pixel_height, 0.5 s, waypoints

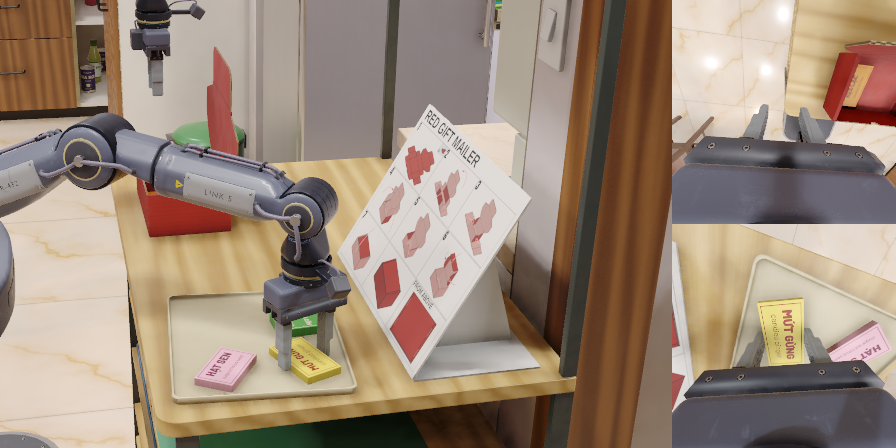R -21 796 1372, 0 100 0, -81 0 -58, 55. L -337 642 2141, 0 100 0, 28 0 -96, 44. Base. Camera 816, 1 40 92, 100 -3 0

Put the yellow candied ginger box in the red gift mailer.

R271293074500469499490 L155085174500500500500 B500500500
